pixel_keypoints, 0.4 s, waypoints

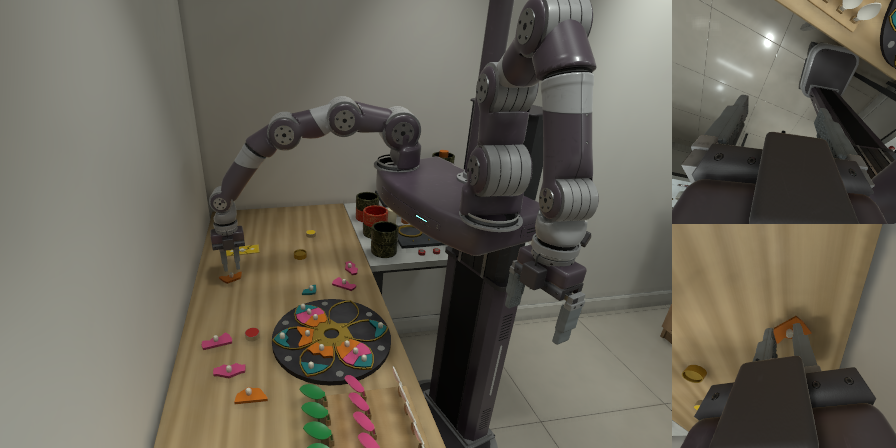R -326 129 1320, 1 90 44, -96 13 -24, 26. L 350 162 739, 0 89 45, -42 -41 81, 94. Base. Camera 1574, 0 -89 -45

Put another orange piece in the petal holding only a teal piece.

R389507504401556505386560505 L713549500 B500500500
